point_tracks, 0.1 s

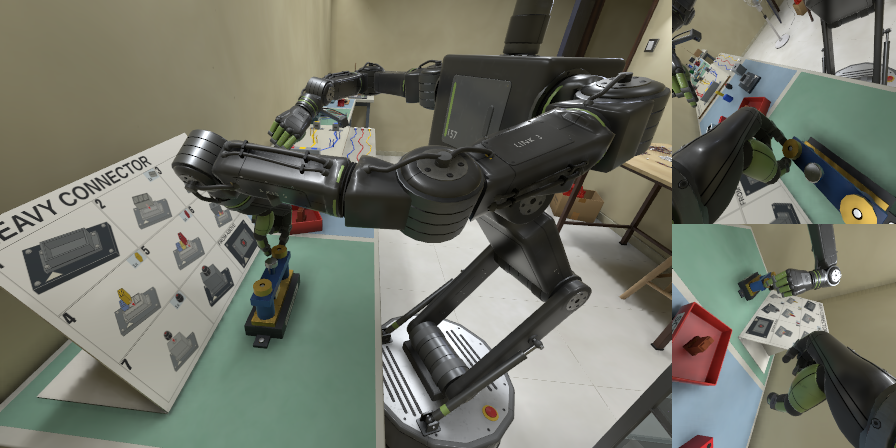R -151 -178 796, -59 75 30, -4 35 -94, 33, tips 15 13 124, 15 80 126, 6 43 74, -10 40 66, -22 39 60. L -115 46 569, -4 86 50, -50 42 -76, 5, tips 8 -34 122, 15 -65 126, 7 -45 62, -10 -43 55, -22 -42 51. Base. Camera 427, 2 -86 -51
0: (303.3, 117.5, 0.760)
1: (280.2, 154.6, 0.821)
2: (275.9, 157.5, 0.771)
3: (0.015, 0.013, 0.124)
4: (0.015, 0.080, 0.126)
5: (0.006, 0.043, 0.074)
6: (-0.010, 0.040, 0.066)
7: (-0.022, 0.039, 0.060)
10: (269.9, 188.9, 0.509)
11: (269.8, 250.2, 0.559)
12: (278.6, 243.8, 0.579)
13: (0.008, -0.034, 0.122)
14: (0.015, -0.065, 0.126)
15: (0.007, -0.045, 0.062)
16: (-0.010, -0.043, 0.055)
17: (-0.022, -0.042, 0.051)
base: (0.000, 0.000, 0.000)

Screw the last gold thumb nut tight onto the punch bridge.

0: (303.8, 117.3, 0.759)
1: (280.7, 154.5, 0.820)
2: (276.3, 157.4, 0.770)
7: (-0.022, 0.040, 0.059)
10: (271.2, 189.5, 0.507)
11: (269.9, 252.1, 0.555)
12: (281.3, 243.7, 0.580)
13: (0.010, -0.026, 0.123)
14: (0.015, -0.070, 0.125)
15: (0.007, -0.045, 0.063)
16: (-0.010, -0.043, 0.056)
17: (-0.021, -0.042, 0.051)
base: (0.000, 0.000, 0.001)
